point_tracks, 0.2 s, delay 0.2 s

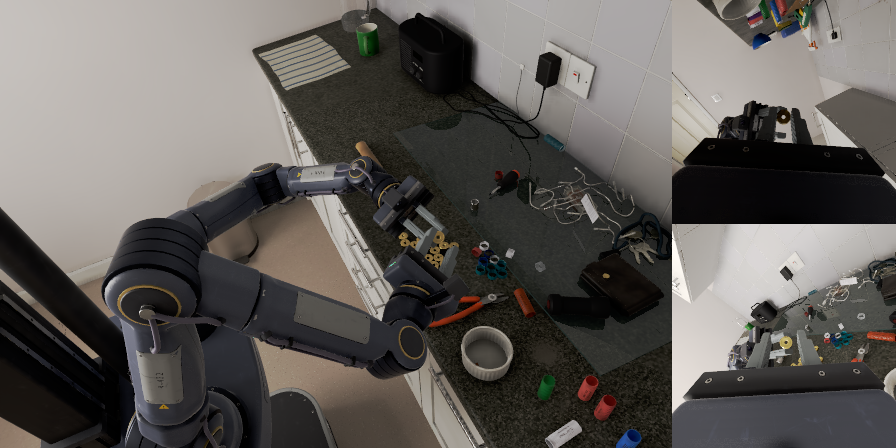R 173 34 759, 44 -59 68, 76 65 8, 37. L 177 19 820, 49 54 -68, 65 -75 -12, 19. Camera 844, -17 -68 -72
0: (416.8, 294.0, 0.678)
1: (427.0, 232.3, 0.757)
2: (452.5, 254.5, 0.761)
10: (394.9, 199.8, 0.902)
11: (441.5, 225.3, 0.817)
12: (426.6, 241.8, 0.822)

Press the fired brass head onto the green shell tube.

0: (416.2, 287.5, 0.700)
1: (426.2, 228.3, 0.779)
2: (451.0, 249.8, 0.783)
10: (394.9, 199.6, 0.902)
11: (437.8, 229.2, 0.818)
12: (430.2, 237.5, 0.821)
